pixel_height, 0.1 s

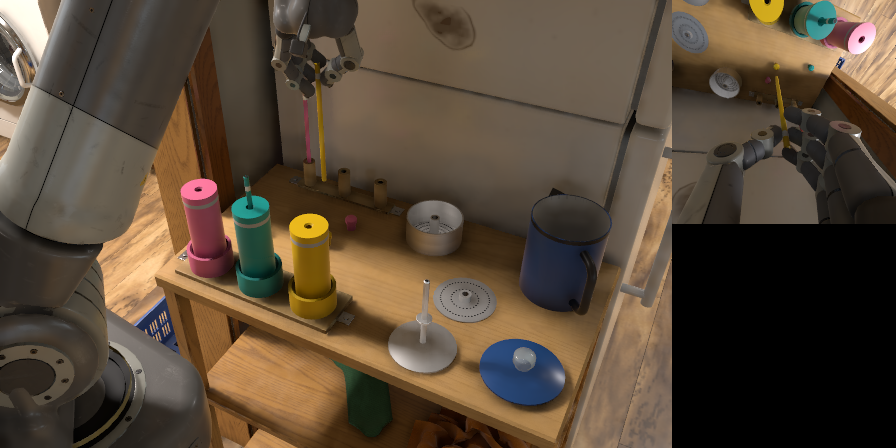R -40 469 954, -2 93 36, -96 -12 27, 3, tips 0 -13 176, 30 8 177, 0 13 179, -30 9 178. Base. Camera 823, -2 62 78, 100 3 0

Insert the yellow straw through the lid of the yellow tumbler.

R311074372499507500497t500504498i500500500m500496499r500501500 B500500500
